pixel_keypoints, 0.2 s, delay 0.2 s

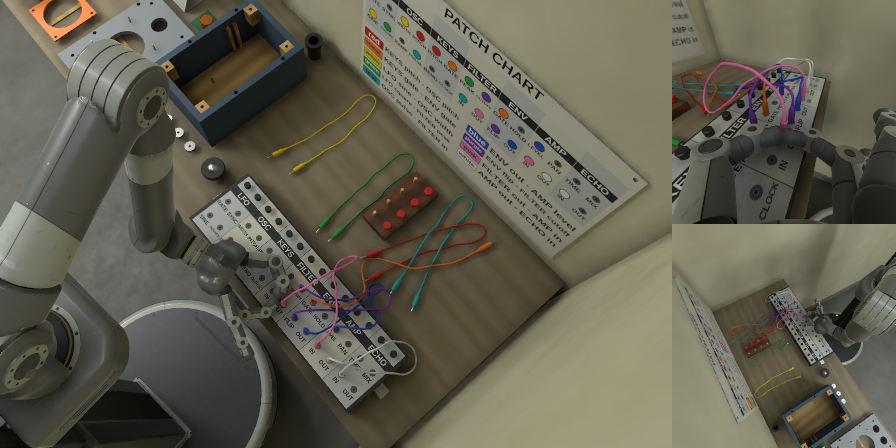R -112 154 1124, 84 53 15, -48 84 -26, 0, tips 0 -13 158, 30 117 163, 0 7 159, -30 117 163. Base. Camera 1184, -2 -32 -95

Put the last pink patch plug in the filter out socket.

R375552483432587485423611481t500493500i500508494m500511501r500507494 B500500500
